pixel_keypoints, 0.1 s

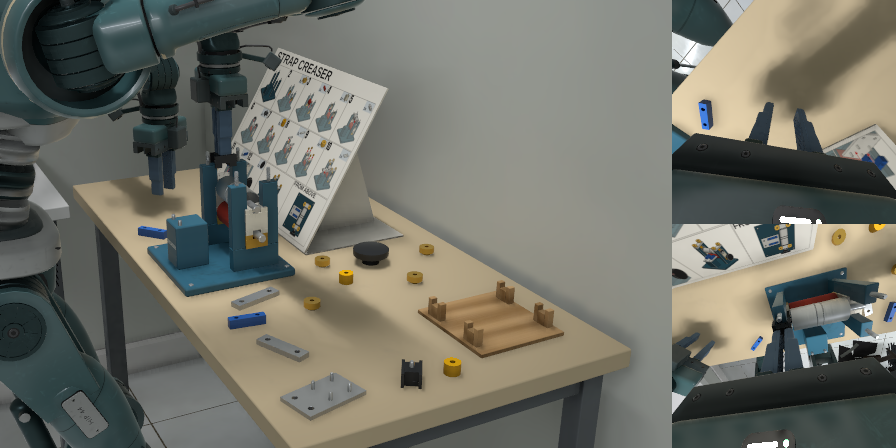R -181 -125 1454, -1 94 35, 48 31 -82, 4. L -318 -71 1672, -2 94 35, 38 -32 87, 30. Base. Camera 576, 1 -94 -35

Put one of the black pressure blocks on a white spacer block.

R384275501385383499389387502 L325346500 B500500500
